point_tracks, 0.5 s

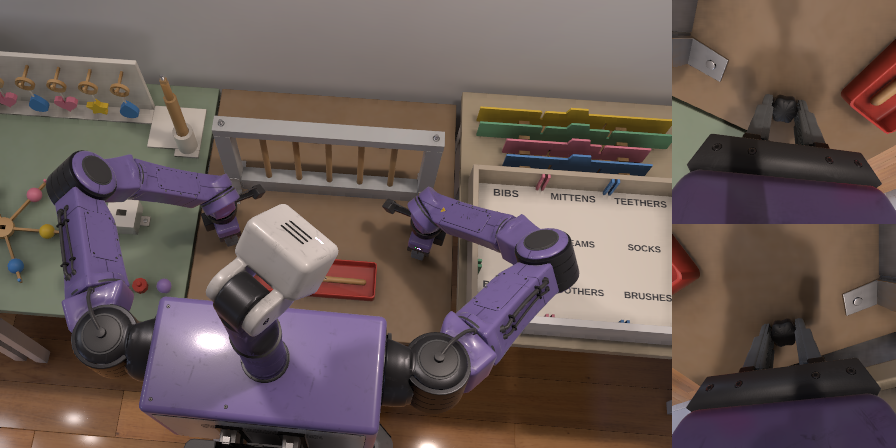R 193 53 1749, 1 39 92, 33 -87 37, 32. L -246 21 1765, 0 39 92, 33 87 -37, 32. Base. Camera 1648, -1 -39 -92
0: (424.7, 225.6, 1.638)
1: (416.1, 256.1, 1.739)
2: (422.7, 236.0, 1.758)
10: (221.4, 211.0, 1.655)
11: (231.9, 242.2, 1.756)
12: (225.5, 222.4, 1.775)
base: (0.000, 0.000, 0.000)

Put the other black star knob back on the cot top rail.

0: (425.8, 221.2, 1.613)
1: (418.3, 250.1, 1.716)
2: (422.9, 234.3, 1.731)
10: (219.5, 205.7, 1.627)
11: (230.3, 235.1, 1.730)
12: (223.7, 220.2, 1.745)
